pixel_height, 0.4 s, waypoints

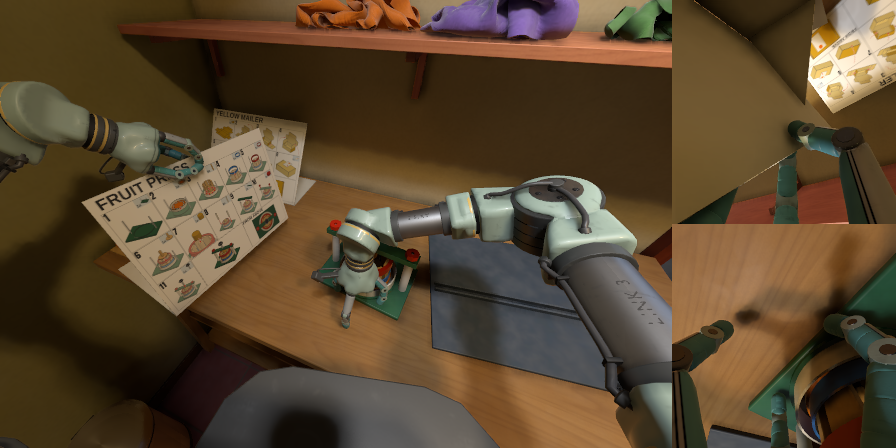R 50 562 337, 0 100 -1, 38 1 92, 105, tips 0 -63 147, 54 19 146, -56 25 147. L -309 273 502, 50 64 59, -76 -1 65, 0, tips 0 13 145, 3 -3 146, -7 1 145. Base. Head 8 42. Camera 592, 0 67 74, 100 0 0

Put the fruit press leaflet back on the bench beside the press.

R363279028500500506504t500500500i503514500m508511502 L196163320500500500512t500486492i477514481m522508484 B500500500 E500500
